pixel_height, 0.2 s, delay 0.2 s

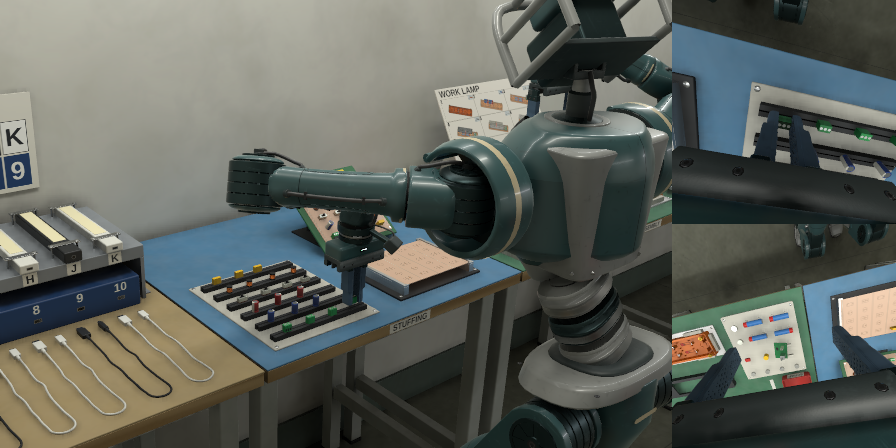R 467 422 1682, 0 100 0, -77 0 -64, 110. L 55 699 1399, -1 100 0, -77 -1 -64, 15. Base. Camera 732, 1 37 93, 100 -3 0

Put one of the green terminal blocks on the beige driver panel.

R548125309 L361273066500500500497 B500500500
